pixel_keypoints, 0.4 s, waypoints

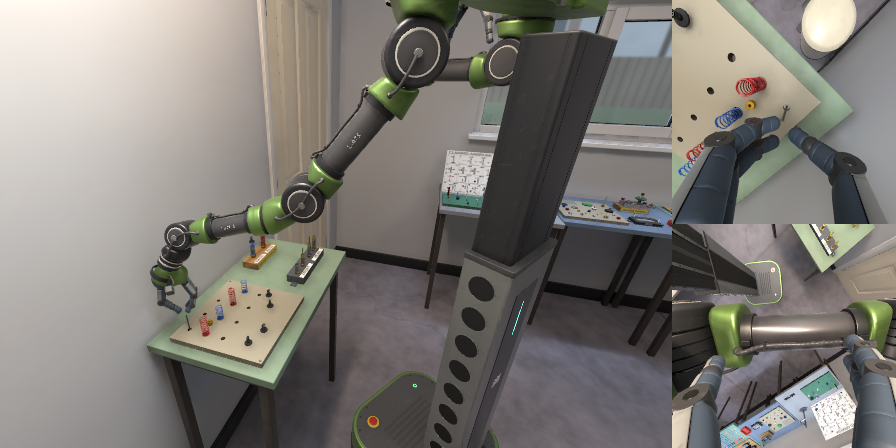R 401 -566 958, -2 90 43, -63 -34 70, 126, tips 0 -75 146, 12 74 147, -12 74 147. L -446 242 909, 8 88 46, -94 23 -26, 9, tips 0 14 145, 12 -13 146, -12 -12 147. Base. Camera 1537, 2 -90 -43

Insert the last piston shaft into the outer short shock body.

R637154500651221500608226500 L336583512343635510356630513t500499500i500501500m500502500 B500500500
